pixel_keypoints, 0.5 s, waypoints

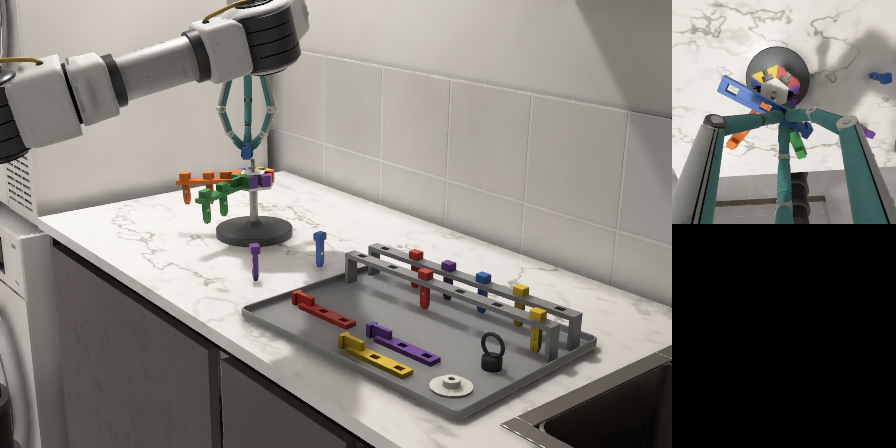R -166 -151 1749, -2 95 31, 6 31 -95, 4, tips 0 -7 199, 7 4 199, -8 5 199. Base. Camera 588, 0 -95 -31

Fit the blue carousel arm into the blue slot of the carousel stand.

R405289545404378543407381547t500506498i488495495m510495496
